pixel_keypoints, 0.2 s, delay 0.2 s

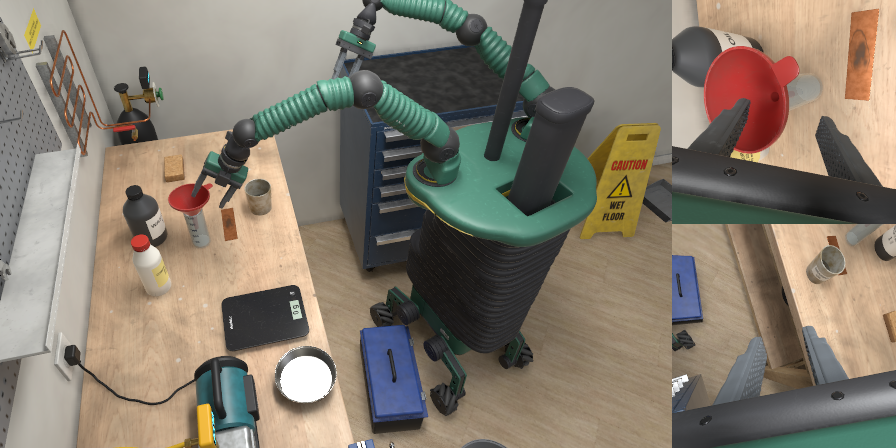R 17 -448 1637, -37 88 30, -87 -23 -43, 40. L -358 -75 1466, -52 58 63, 85 37 36, 71. Base. Camera 1211, 0 -68 -73

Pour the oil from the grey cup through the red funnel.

R519232500512292500496282500 L407401493414450506370430493 B500500500
